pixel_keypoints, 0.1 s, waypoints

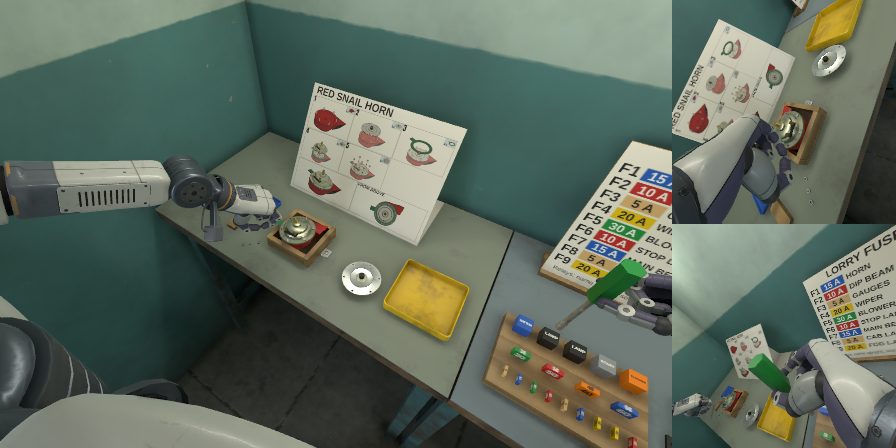R 374 94 432, -83 -13 54, 48 -65 59, 11, tips 15 28 124, 15 64 125, 7 45 63, -10 43 56, -22 42 51. L -171 9 729, -9 51 85, -92 29 -27, 0, tips 18 -35 106, 19 -53 108, 6 -44 68, -10 -41 61, -21 -40 55. Base. Head 24 48. Camera 645, 0 -67 -74

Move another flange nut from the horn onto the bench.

R883640499771610507770593491t501512497i502488497m500500500r500500500l500500500 L409463520408515506418505517t500498499i501502499m500500500r500500501l501500500 B500500500 E499500
